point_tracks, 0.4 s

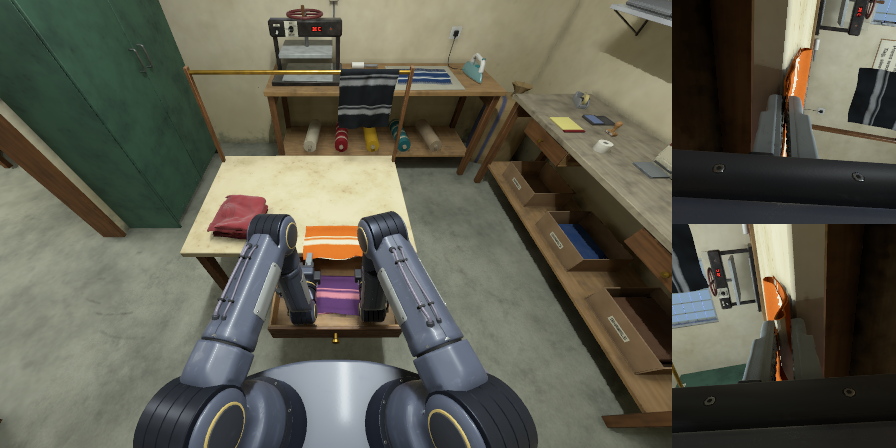R 108 115 926, 0 -64 76, 0 76 64, 11. L -97 123 929, 0 -65 76, 0 -76 -65, 4. Base. Head 0 50. Camera 1596, 0 -64 -77
0: (367.7, 281.1, 0.834)
1: (364.7, 251.4, 0.916)
2: (364.1, 257.2, 0.936)
10: (305.7, 283.0, 0.837)
11: (308.5, 253.9, 0.921)
12: (309.0, 258.3, 0.937)
base: (0.000, 0.000, 0.000)
head: (0.000, 0.872)

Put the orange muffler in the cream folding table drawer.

0: (367.5, 280.0, 0.837)
1: (364.8, 249.1, 0.914)
2: (363.9, 257.7, 0.944)
10: (305.7, 283.0, 0.837)
11: (308.5, 253.8, 0.921)
12: (309.0, 258.5, 0.937)
head: (0.002, 0.871)
